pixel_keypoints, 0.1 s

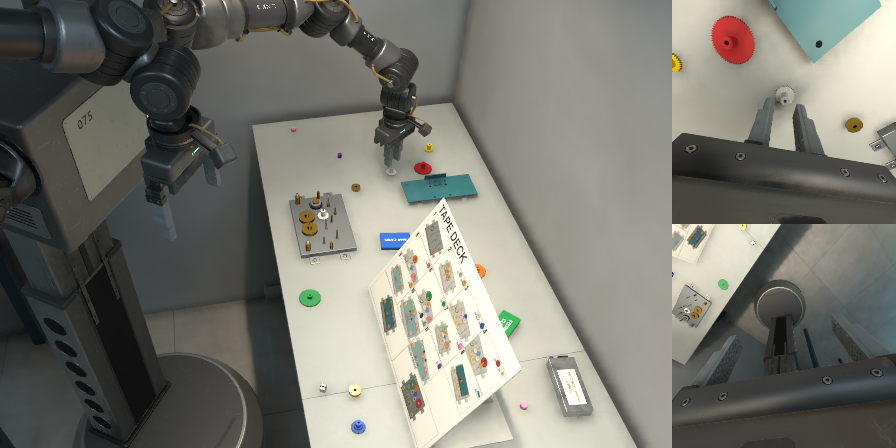R -208 -29 968, -1 70 72, -40 66 -64, 110. L 152 -177 1817, -1 69 72, -70 51 -50, 24. Base. Camera 1231, 1 -70 -72

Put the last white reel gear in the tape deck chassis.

R342370500 L557359509549417508559405508 B500500500
